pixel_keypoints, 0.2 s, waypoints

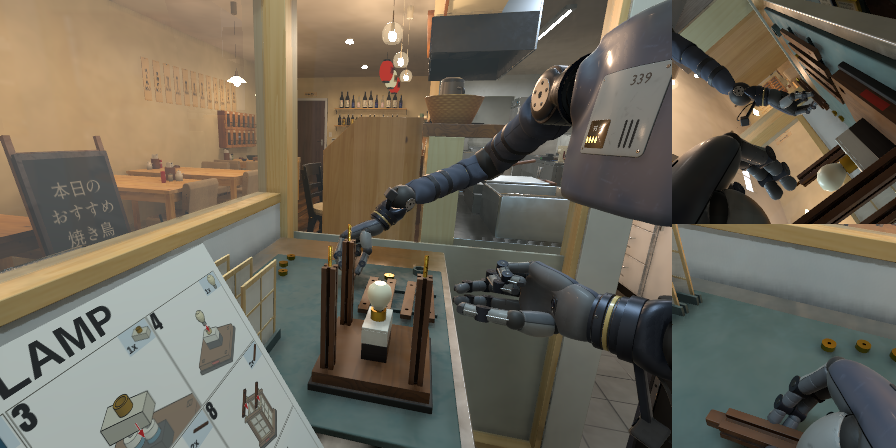R 37 110 859, -14 96 -26, -97 -8 23, 15, tips 15 30 124, 24 60 125, 6 60 125, -10 41 57, -21 40 52. L 171 102 458, -97 -5 24, -25 16 -96, 36, tips 15 -22 125, 24 -72 126, 6 -72 125, -10 -40 66, -21 -39 60. Base. Camera 380, 2 -97 -24

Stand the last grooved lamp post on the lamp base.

R520494492519565498511564492t501513496i499494498m500492497r500500500l500501499 L732629500631628495626602504t500500500i500500500m500500500l500500499 B500500500
